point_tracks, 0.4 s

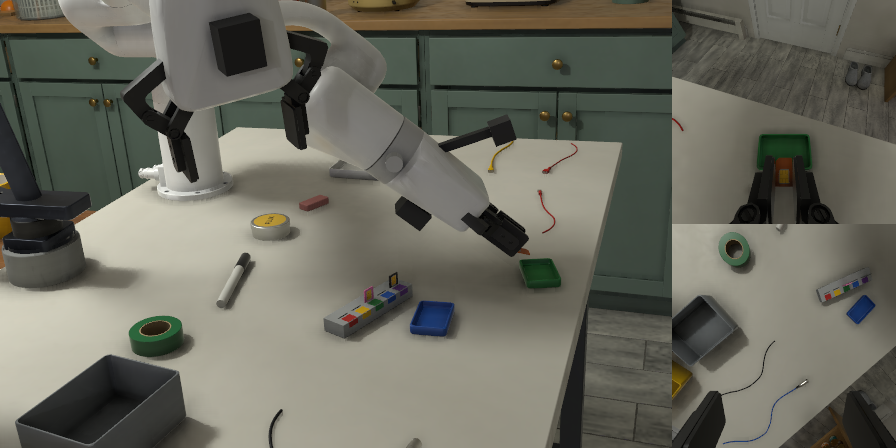R -79 -65 699, 12 86 49, 90 -30 31, 89. L 196 9 977, 80 57 20, -4 38 -92, 14. Camera 1276, -7 -92 -38
0: (214.3, 4.7, 0.640)
1: (179.2, 164.3, 0.682)
2: (300.6, 128.9, 0.716)
10: (422.3, 171.3, 0.954)
11: (504.1, 236.1, 0.962)
12: (499.9, 224.9, 0.993)

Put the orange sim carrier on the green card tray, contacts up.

0: (214.3, 4.7, 0.640)
1: (179.2, 164.4, 0.682)
2: (300.6, 128.9, 0.716)
10: (429.8, 174.2, 0.955)
11: (510.8, 237.3, 0.967)
12: (507.6, 229.1, 0.990)
